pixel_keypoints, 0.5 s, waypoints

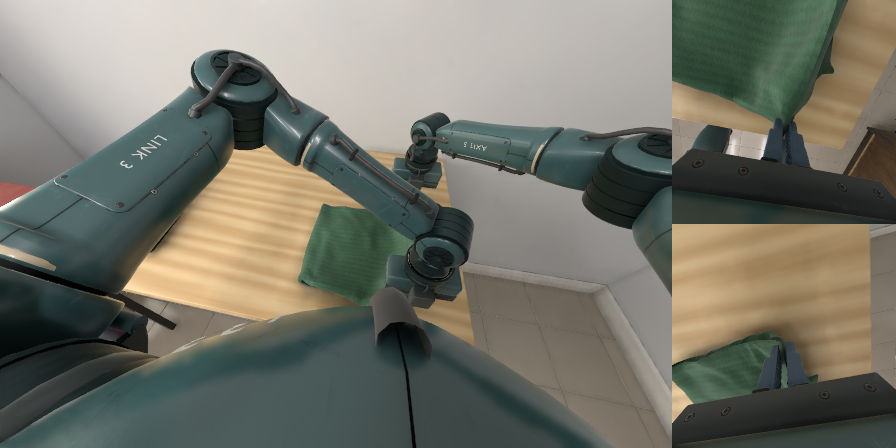R 197 -71 632, 2 57 82, 98 15 -12, 9. L 143 150 447, 3 64 77, 98 13 -14, 6. Base. Head 12 50. Camera 528, 0 -64 -77

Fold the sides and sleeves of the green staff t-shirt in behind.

R572386442557442451565443452 L576541411566594431554592429 B500500500 E499499
